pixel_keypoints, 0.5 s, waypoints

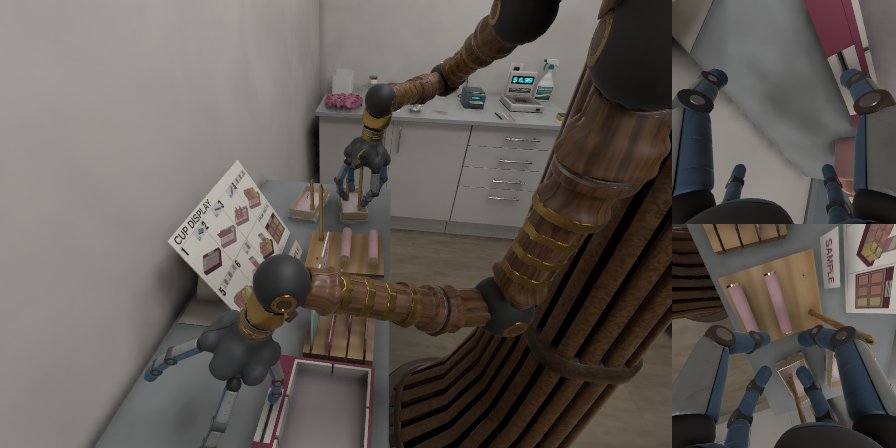R 66 -90 1066, -17 80 57, -39 -59 71, 62, tips 0 -40 179, 41 0 179, 0 41 179, -41 0 179. L -214 290 635, -49 73 48, 87 35 35, 195, tips 0 110 179, 110 0 179, 0 -110 179, -110 0 179. Base. Camera 719, 2 -83 -56

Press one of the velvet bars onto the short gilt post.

R554455502551518506530492497t500500500i500500500m500500500r500500500 L405682500m500500500r500500500 B500500500
